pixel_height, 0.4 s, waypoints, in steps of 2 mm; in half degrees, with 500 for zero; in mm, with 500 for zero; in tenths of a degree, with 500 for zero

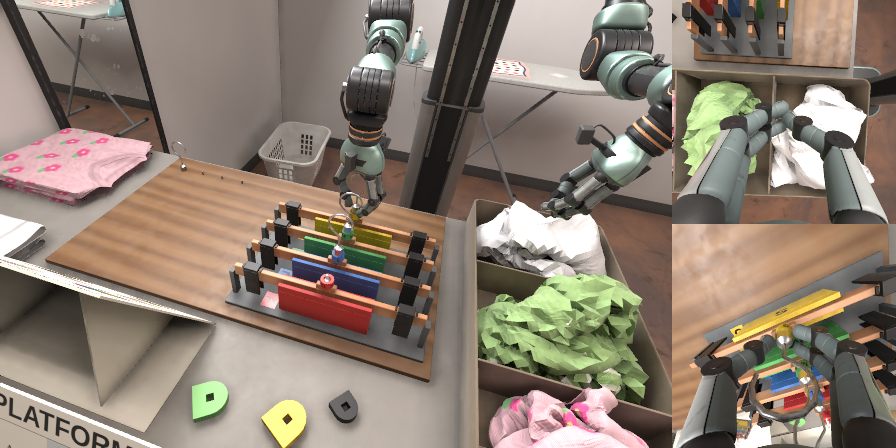R 70 434 581, 0 100 1, 79 0 -62, 20, tips 0 -19 145, 12 18 146, -12 18 147. L 408 350 493, -40 91 12, 29 1 96, 0, tips 0 6 144, 12 -3 146, -12 -3 146. Base. Camera 1397, 4 64 76, 100 -6 0

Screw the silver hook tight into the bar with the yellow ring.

R355201485499396500501t500500500i500501500m500500500 L553205523t500500500i500501500m500501500 B500500500
